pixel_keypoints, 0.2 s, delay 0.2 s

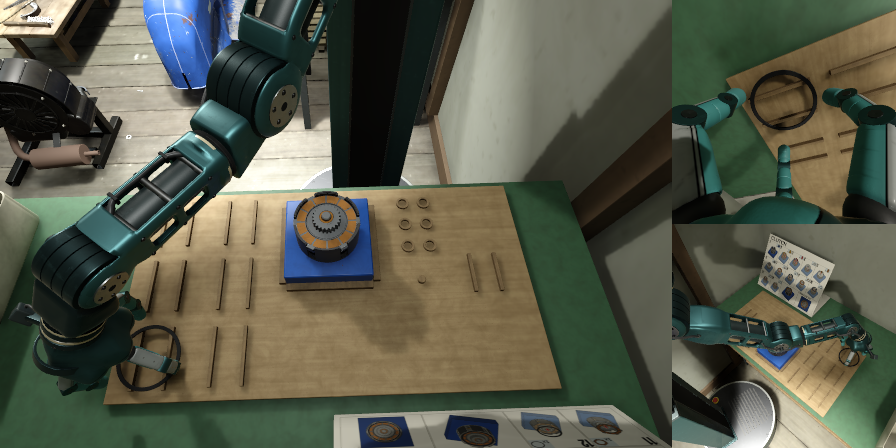R -295 191 545, 1 46 89, 75 -60 30, 99, tips 0 -58 152, 50 29 152, -50 29 153. Base. Camera 1450, -1 -46 -89

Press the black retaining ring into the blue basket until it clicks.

R262674545270738536342654536t500500500i500500500m500500500 B500500500
